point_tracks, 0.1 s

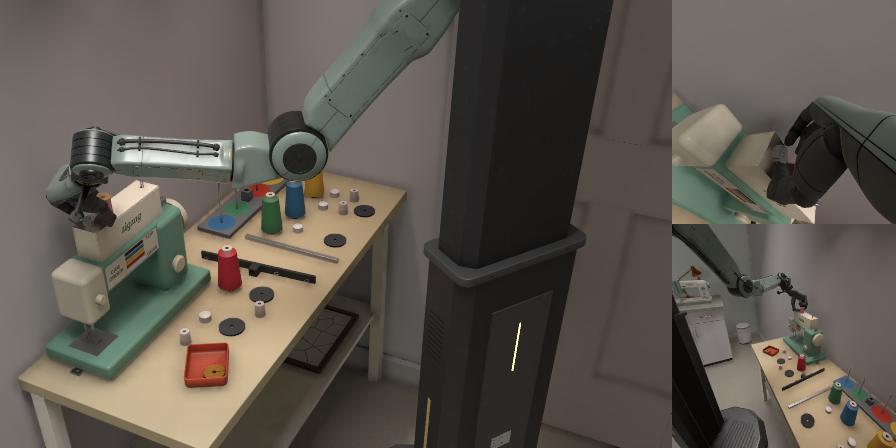R -479 -10 1525, 20 52 83, -91 -23 36, 18, tips 22 29 129, 23 80 130, 8 52 89, -13 49 79. Base. Camera 1102, 0 -84 -54
0: (61.2, 183.7, 1.425)
1: (98.9, 219.9, 1.518)
2: (83.7, 215.6, 1.532)
3: (0.022, 0.029, 0.129)
4: (0.023, 0.080, 0.130)
5: (0.008, 0.052, 0.089)
6: (-0.013, 0.049, 0.079)
base: (0.000, 0.000, 0.000)

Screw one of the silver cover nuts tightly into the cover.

0: (58.2, 184.6, 1.422)
1: (95.7, 220.8, 1.516)
2: (80.9, 216.6, 1.529)
3: (0.023, 0.031, 0.128)
4: (0.023, 0.081, 0.131)
6: (-0.013, 0.048, 0.079)
